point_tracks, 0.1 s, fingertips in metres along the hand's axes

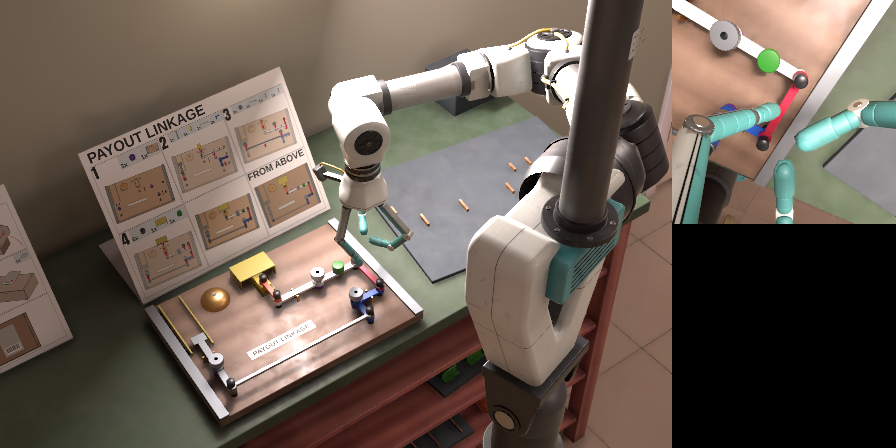R 52 58 1825, 4 72 70, 84 -40 37, 15, tips 0 -11 205, 14 8 146, -13 8 146. Base. Camera 1395, -4 -72 -70
0: (362.6, 206.4, 1.742)
1: (355.6, 259.2, 1.819)
2: (371.9, 251.1, 1.832)
3 thumb: (0.000, -0.011, 0.205)
4 index: (0.014, 0.008, 0.146)
5 middle: (-0.013, 0.008, 0.146)
base: (0.000, 0.000, 0.000)

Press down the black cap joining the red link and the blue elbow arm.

0: (375.7, 220.8, 1.718)
1: (369.7, 273.0, 1.796)
2: (383.3, 266.1, 1.807)
3 thumb: (0.000, -0.001, 0.200)
5 middle: (-0.014, 0.008, 0.146)
